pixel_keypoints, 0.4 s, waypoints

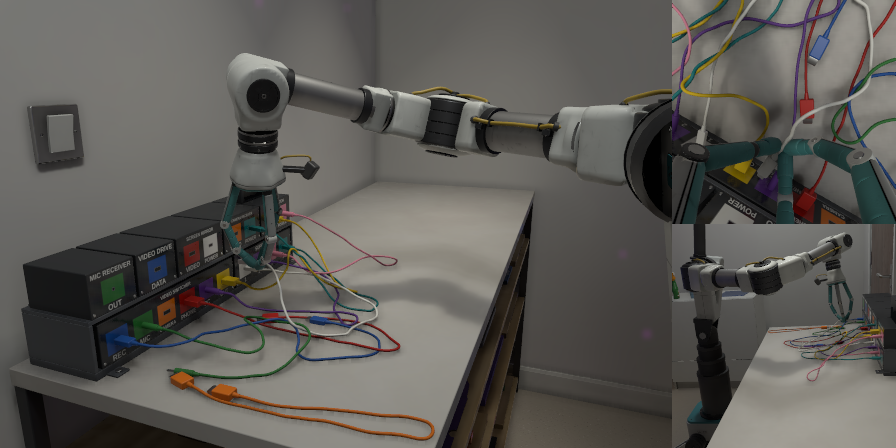R -131 63 912, -7 88 47, -46 39 -80, 0, tips 0 -9 199, 3 3 200, -4 4 198. Base. Camera 393, -1 -97 -25

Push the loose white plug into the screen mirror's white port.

R410450506411532521403545514t500513495i482489491m513491494 B500500500
